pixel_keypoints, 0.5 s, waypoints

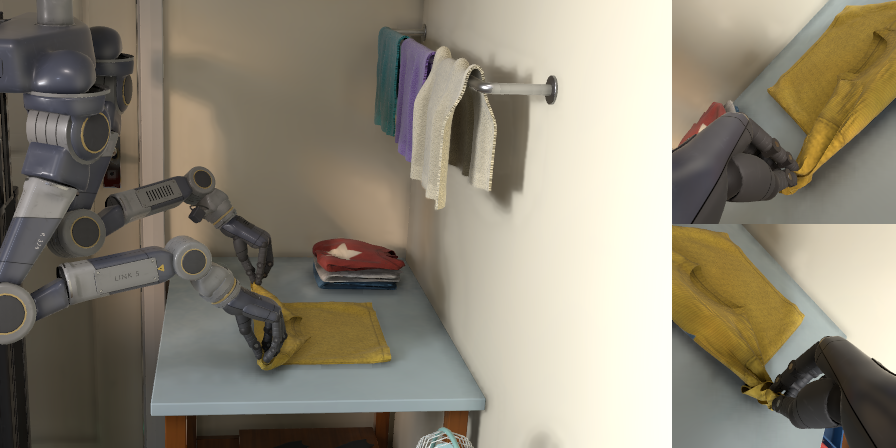R -133 226 1640, 7 94 33, 93 -18 33, 0, tips 14 43 124, 23 54 126, 4 55 125, -13 48 122, -28 50 109. L -174 116 1996, 8 96 27, -99 4 16, 0, tips 15 -43 125, 22 -54 127, 3 -50 126, -13 -47 122, -28 -49 109. Base. Camera 740, 5 -96 -29

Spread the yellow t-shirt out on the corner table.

R413610504409704502419701502t506532483i496480491m501493497r501501500l500500500 L408512501405590502417591502t505467482i497523490m502510495r500500500l500500500 B500500500
